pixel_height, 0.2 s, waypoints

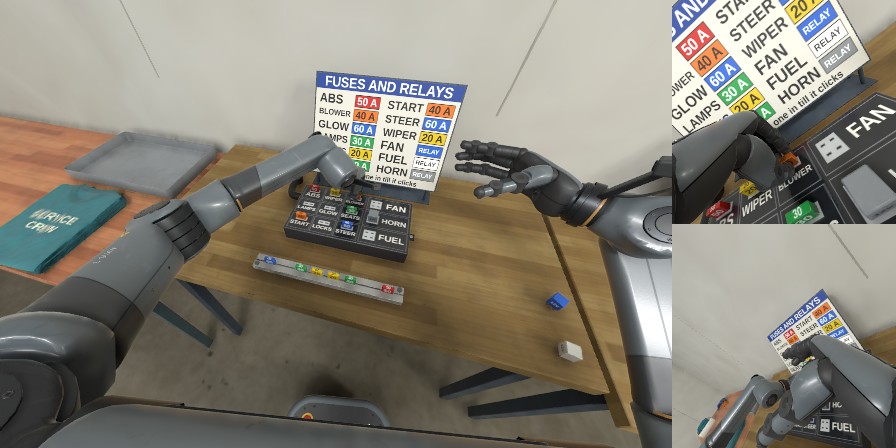R 227 243 326, -98 10 15, 16 5 99, 96, tips 17 -13 122, 29 106 123, 6 107 125, -18 107 121. L 64 516 563, 7 99 10, -27 11 -96, 6, tips 16 -35 123, 24 -58 126, 6 -58 124, -14 -43 56. Base. Camera 582, 0 76 65, 100 0 0

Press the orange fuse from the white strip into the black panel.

R473168339 L355191077500500500503t500501499i500498499m500498499r500500500 B500500500
